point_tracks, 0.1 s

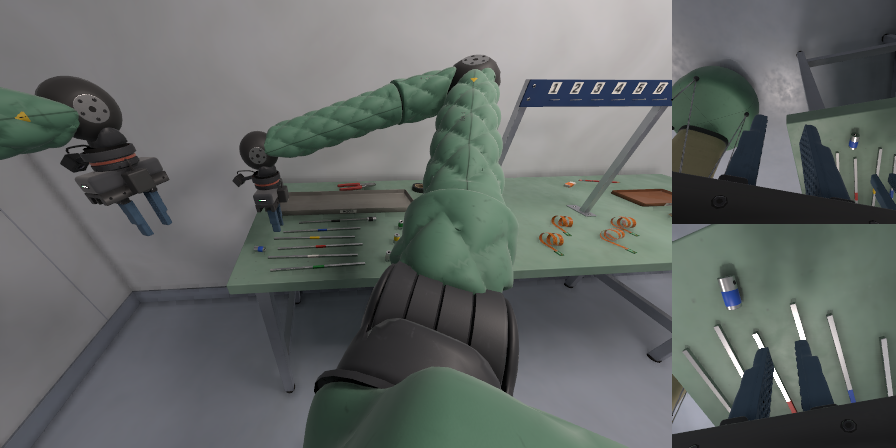R -167 2 643, 7 84 54, 4 -55 84, 21. L -366 0 454, 10 84 54, 34 -54 77, 30. Camera 1230, 0 -83 -56
0: (267.3, 184.8, 0.577)
1: (275.1, 227.6, 0.626)
2: (278.7, 219.9, 0.660)
10: (117.7, 165.4, 0.390)
11: (165.8, 216.8, 0.474)
12: (142.1, 230.0, 0.435)

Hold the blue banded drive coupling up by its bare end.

0: (277.9, 183.5, 0.586)
1: (282.9, 225.9, 0.634)
2: (285.7, 218.4, 0.668)
10: (138.9, 169.6, 0.415)
11: (181.9, 217.5, 0.498)
12: (161.3, 230.3, 0.460)
